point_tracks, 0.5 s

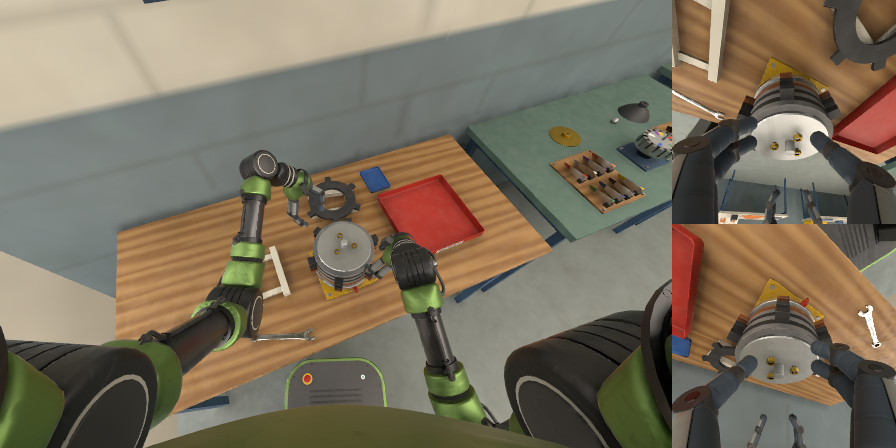R 118 97 778, -32 28 91, -49 77 -41, 58, tips 0 -38 145, 12 37 146, -12 37 146. L -75 -31 854, 30 69 66, 72 -62 31, 57, tips 0 38 146, 12 -37 146, -12 -37 146. Base. Camera 1771, 0 -52 -85
0: (398.4, 248.8, 0.669)
1: (382.0, 245.9, 0.794)
2: (370.2, 268.3, 0.762)
3: (0.000, -0.038, 0.145)
4: (0.012, 0.037, 0.146)
5: (-0.012, 0.037, 0.146)
10: (295.9, 183.1, 0.776)
11: (320.3, 205.8, 0.866)
12: (301.7, 220.8, 0.842)
13: (0.000, 0.038, 0.146)
14: (0.012, -0.037, 0.146)
15: (-0.012, -0.037, 0.146)
base: (0.000, 0.000, 0.000)

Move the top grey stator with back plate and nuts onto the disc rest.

0: (394.9, 257.1, 0.709)
1: (379.8, 253.0, 0.834)
2: (368.5, 274.7, 0.802)
3: (0.000, -0.039, 0.145)
10: (297.8, 193.2, 0.815)
11: (321.0, 213.9, 0.906)
12: (303.3, 228.4, 0.882)
